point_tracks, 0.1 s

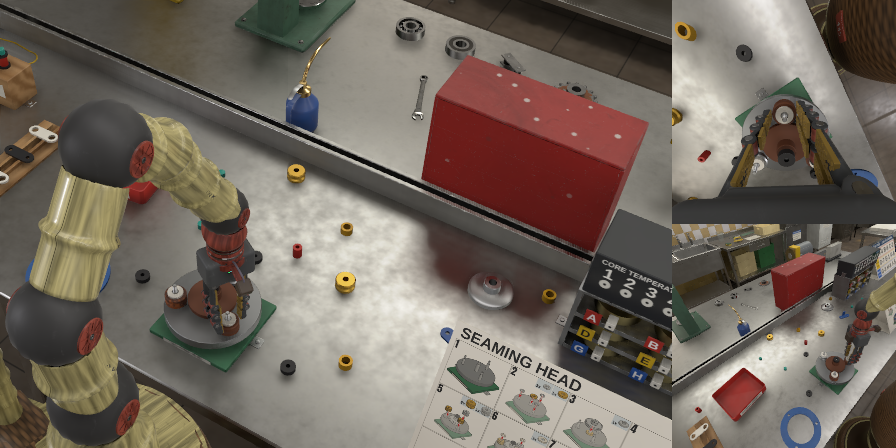R -199 166 1692, -6 68 73, -86 33 -38, 40. Base. Camera 1467, 5 -68 -73
0: (225.5, 270.9, 1.605)
1: (242.0, 306.7, 1.704)
2: (212.6, 318.7, 1.681)
base: (0.000, 0.000, 0.000)

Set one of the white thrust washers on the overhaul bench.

0: (225.1, 270.7, 1.604)
1: (236.5, 308.6, 1.699)
2: (217.4, 316.4, 1.685)
